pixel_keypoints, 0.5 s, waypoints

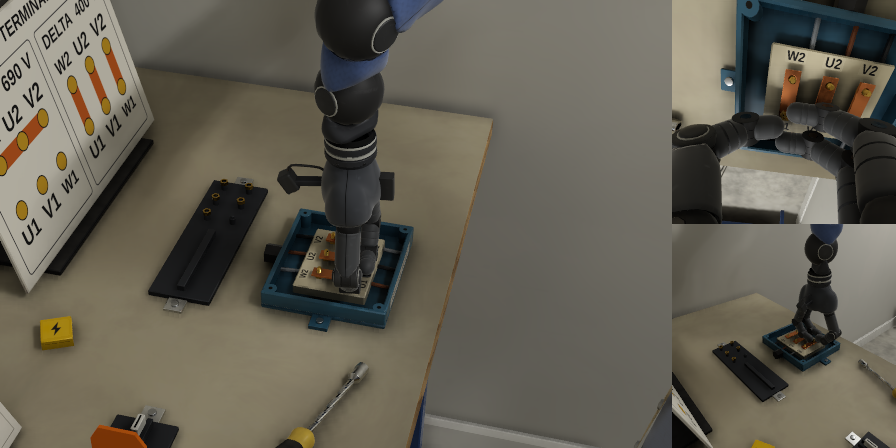R 22 64 1384, 3 80 60, 14 -60 79, 0, tips 0 -12 158, 15 12 160, -15 2 155. Base. Camera 1718, 2 -80 -60

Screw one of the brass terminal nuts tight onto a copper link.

R513458499506582501520576494t500516490i500485492m500495498 B500500500
